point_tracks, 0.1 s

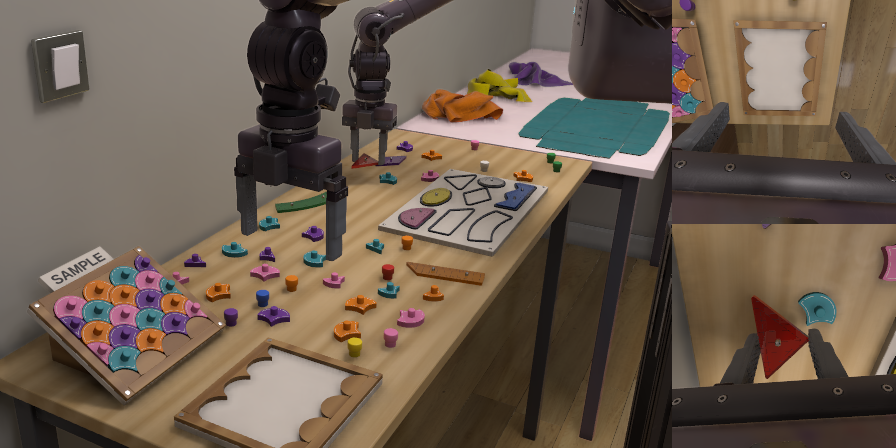R 72 -147 1710, -1 92 40, 95 13 -28, 49. L -53 13 896, -1 91 40, 84 23 -49, 110. Base. Camera 609, 1 -92 -40
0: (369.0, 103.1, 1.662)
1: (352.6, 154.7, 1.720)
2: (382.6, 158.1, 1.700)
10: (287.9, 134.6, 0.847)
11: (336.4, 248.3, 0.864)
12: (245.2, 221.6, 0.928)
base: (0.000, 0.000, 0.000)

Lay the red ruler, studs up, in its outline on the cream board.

0: (373.6, 103.2, 1.660)
1: (358.6, 155.8, 1.713)
2: (385.5, 157.3, 1.704)
10: (288.2, 134.6, 0.847)
11: (336.7, 248.3, 0.864)
12: (245.5, 221.5, 0.928)
